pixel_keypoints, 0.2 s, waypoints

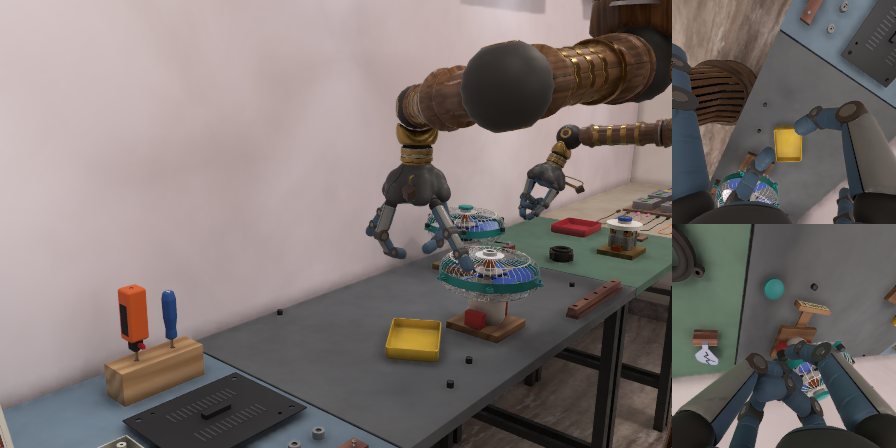R 627 -34 2128, -47 88 7, -82 -40 -40, 0, tips 0 20 147, 15 0 179, 0 -23 112, -15 1 179. L 151 60 1253, 1 97 24, -85 13 -51, 44, tips 0 32 163, 146 0 157, 0 -32 163, -146 0 157. Base. Camera 653, 0 -97 -24

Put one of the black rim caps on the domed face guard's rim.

R700435477687487474684484473t500511486i493500496m500497501r508500496 L578454500565549501588541499i501500500m500500500r500500500 B500500500
